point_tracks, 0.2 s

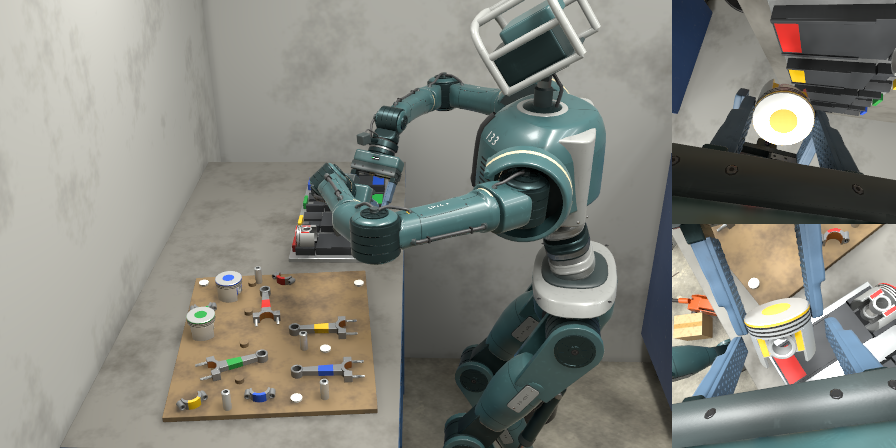R 70 -45 1916, -29 95 -11, -89 -23 39, 80. L 57 -42 1889, 35 22 91, -91 -15 39, 57. Base. Camera 1025, -4 -88 -48
0: (379.7, 154.6, 1.929)
1: (384.8, 208.1, 1.896)
2: (345.7, 198.7, 1.935)
10: (341.9, 191.2, 1.780)
11: (344.5, 202.2, 1.904)
12: (375.6, 207.1, 1.874)
base: (0.000, 0.000, 0.000)

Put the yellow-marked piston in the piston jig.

0: (379.8, 154.6, 1.929)
1: (376.9, 206.2, 1.904)
2: (353.4, 200.6, 1.928)
10: (341.9, 191.2, 1.779)
11: (346.5, 202.4, 1.902)
12: (373.6, 206.7, 1.876)
